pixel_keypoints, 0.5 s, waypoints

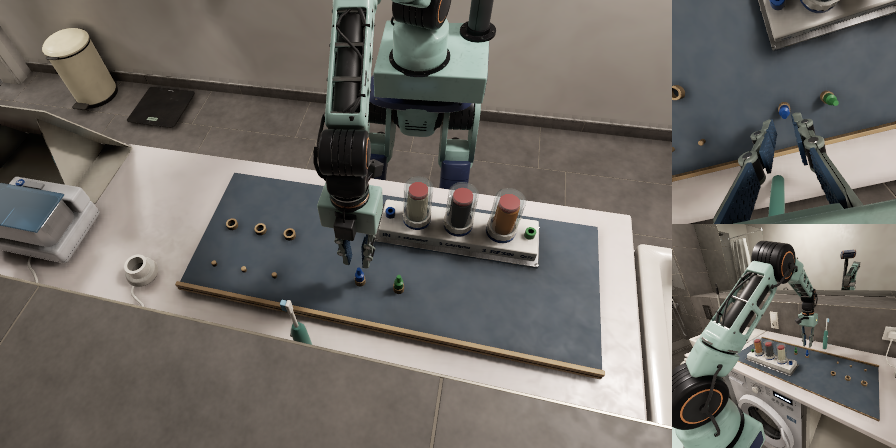R 39 60 936, 10 58 81, 96 16 -23, 25. Base. Camera 914, -9 -58 -81

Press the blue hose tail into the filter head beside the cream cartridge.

R516494510508547508532552509 B500500500
